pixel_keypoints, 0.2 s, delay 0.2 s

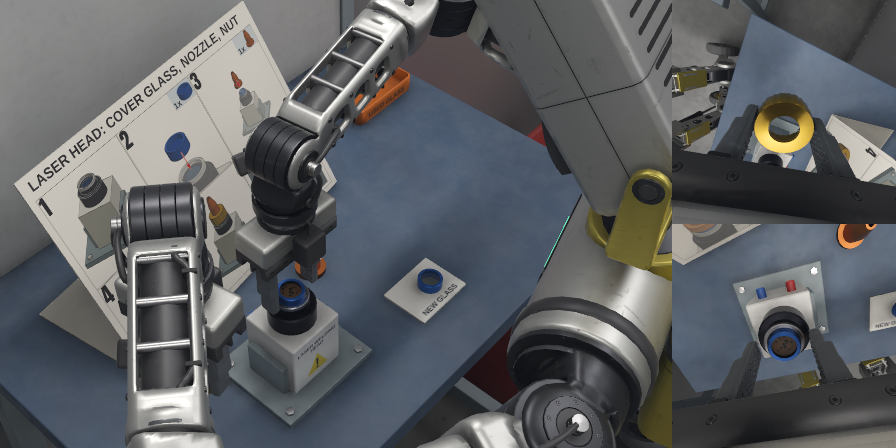R -53 72 1153, 0 68 73, 68 -54 50, 53. L -141 140 976, 0 68 73, -86 -37 35, 55. Base. Camera 1039, 0 -68 -73

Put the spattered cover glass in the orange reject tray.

R449483499439606505467573493 L342595499331691497382731502
